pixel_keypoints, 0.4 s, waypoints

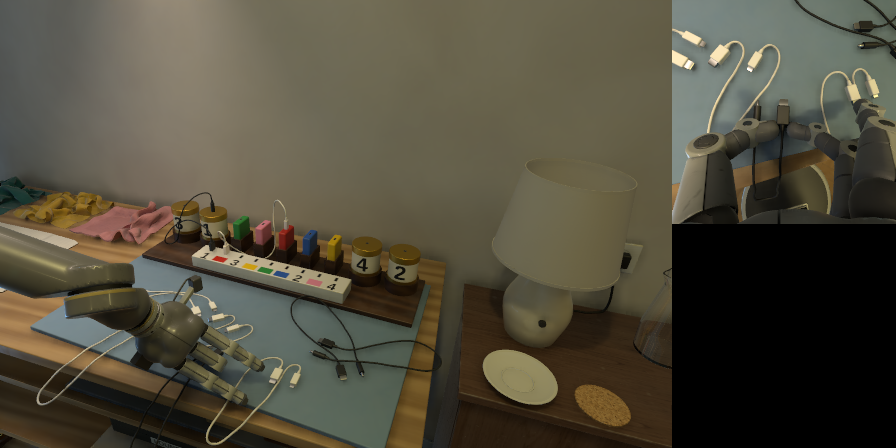R -240 255 786, 32 58 74, 82 22 -53, 9, tips 0 -19 158, 30 99 175, 0 14 161, -30 107 171. Base. Camera 627, 4 -89 -45

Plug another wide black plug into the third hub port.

R333643483369679482376685488t500509495i500499501m500485492r500500500 B500500500
